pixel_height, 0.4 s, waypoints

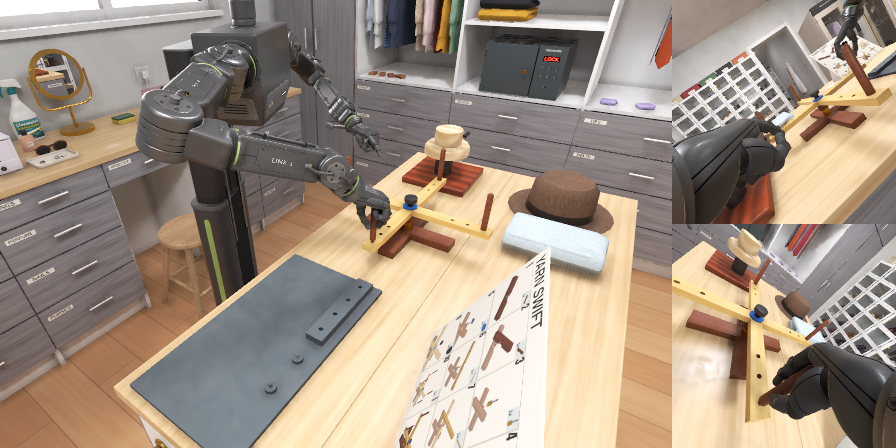R 78 491 772, 6 100 5, 93 -8 35, 10, tips 13 28 104, 20 50 105, 6 51 106, -8 34 52, -17 34 47. L 105 518 1232, 22 89 -40, -65 44 62, 0, tips 28 -66 79, 24 -92 102, 4 -33 54, -8 -32 49, -18 -32 46. Base. Camera 629, -1 54 84, 100 1 0

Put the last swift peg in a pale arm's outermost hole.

R372225133500500500490t500503499i500499500m500498499r500500500l500500500 L369155112t500500500i500500500m500500500r500500500l500500500 B500500500
